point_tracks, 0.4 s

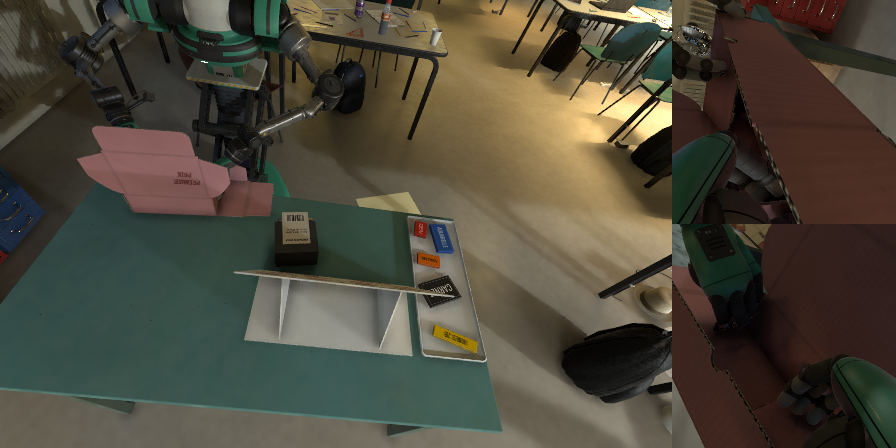R -572 -184 957, 9 72 69, 61 51 -61, 60, tips 16 11 124, 21 84 125, 4 86 125, -13 84 121, -28 85 109. L -384 -88 969, -10 96 28, 99 7 11, 0, tips 15 -41 124, 22 -53 126, 4 -52 125, -13 -50 121, -27 -50 109. Base. Camera 1557, 13 -61 -78
0: (133.4, 129.4, 0.874)
1: (151.0, 160.1, 0.981)
2: (157.3, 169.9, 0.933)
3: (0.016, 0.011, 0.124)
4: (0.021, 0.084, 0.125)
5: (0.004, 0.086, 0.125)
6: (-0.013, 0.084, 0.121)
7: (-0.028, 0.085, 0.109)
10: (214.6, 157.3, 0.936)
11: (218.3, 195.6, 0.970)
12: (211.9, 195.1, 0.968)
13: (0.015, -0.041, 0.124)
14: (0.022, -0.053, 0.126)
15: (0.004, -0.052, 0.125)
16: (-0.013, -0.050, 0.121)
17: (-0.027, -0.050, 0.109)
base: (0.000, 0.000, 0.000)

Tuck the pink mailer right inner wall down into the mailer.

0: (144.9, 136.0, 0.878)
1: (150.8, 161.1, 0.984)
2: (158.9, 175.6, 0.950)
3: (0.015, 0.011, 0.124)
5: (0.004, 0.083, 0.125)
6: (-0.013, 0.084, 0.122)
7: (-0.028, 0.086, 0.109)
10: (214.8, 158.8, 0.938)
11: (218.8, 196.9, 0.974)
12: (212.3, 196.4, 0.972)
13: (0.017, -0.065, 0.113)
14: (0.020, -0.032, 0.115)
15: (0.004, -0.048, 0.123)
16: (-0.012, -0.047, 0.120)
17: (-0.027, -0.050, 0.108)
